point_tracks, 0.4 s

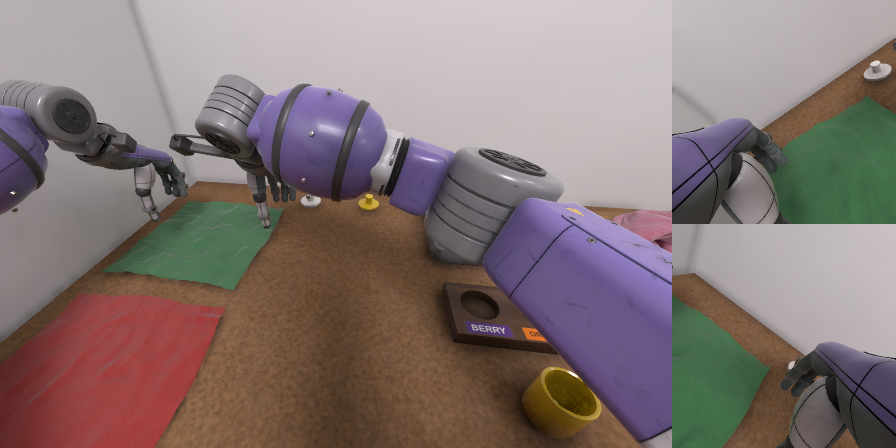R -120 -32 519, 1 80 60, 10 -60 80, 70, tips 15 4 124, 21 89 126, 4 89 125, -13 90 122. L -330 -43 534, 0 80 60, -10 60 -80, 70, tips 15 -4 124, 21 -89 125, 4 -90 125, -13 -90 122. Base. Head -12 35. Camera 365, 0 -81 -58
0: (261.3, 145.6, 0.447)
1: (264.8, 220.3, 0.483)
2: (278.4, 194.4, 0.555)
3: (0.015, 0.004, 0.124)
4: (0.021, 0.089, 0.126)
5: (0.004, 0.089, 0.125)
6: (-0.013, 0.090, 0.122)
10: (141.3, 141.2, 0.462)
11: (153.1, 214.1, 0.498)
12: (180.2, 189.6, 0.570)
13: (0.015, -0.004, 0.124)
14: (0.021, -0.089, 0.125)
15: (0.004, -0.090, 0.125)
16: (-0.013, -0.090, 0.122)
base: (0.000, 0.000, 0.000)
head: (-0.202, 0.619)

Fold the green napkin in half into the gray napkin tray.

0: (241.4, 169.4, 0.477)
1: (244.2, 238.4, 0.511)
2: (262.1, 212.3, 0.583)
10: (135.3, 162.0, 0.504)
11: (144.2, 228.1, 0.538)
12: (173.3, 204.4, 0.610)
14: (0.021, -0.090, 0.125)
16: (-0.012, -0.090, 0.122)
